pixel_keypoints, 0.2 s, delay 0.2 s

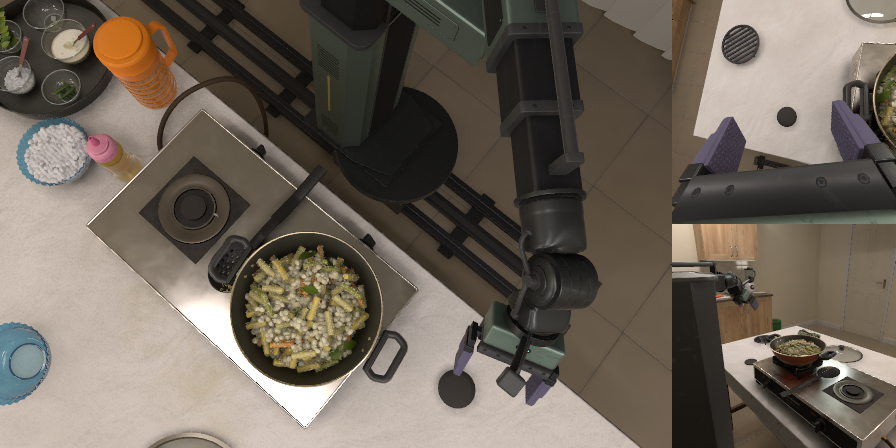R 227 214 688, -22 79 57, -92 -36 13, 94. Camera 1096, 1 -22 -98

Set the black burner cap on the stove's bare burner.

R722679488725781493645747480
